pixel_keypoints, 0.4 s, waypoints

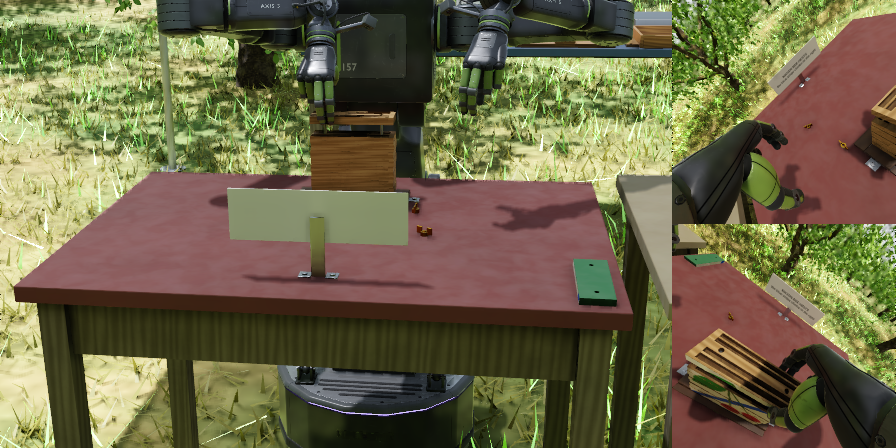R -15 -224 1994, 8 95 31, -14 32 -94, 50, tips 15 14 124, 24 80 125, 6 80 125, -10 43 56, -22 42 51. L 268 -233 1894, 0 94 34, 37 -32 87, 69, tips 15 -5 124, 24 -88 125, 7 -89 125, -10 -40 66, -21 -39 59. Base. Camera 616, -2 -95 -32

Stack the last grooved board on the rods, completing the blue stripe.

R487252501494335498490344505t502524495i499489499m500489498r500499501l501499501 L640227500642312499631325501t500500500i500500500m500499500r500500500l499499500 B501500500
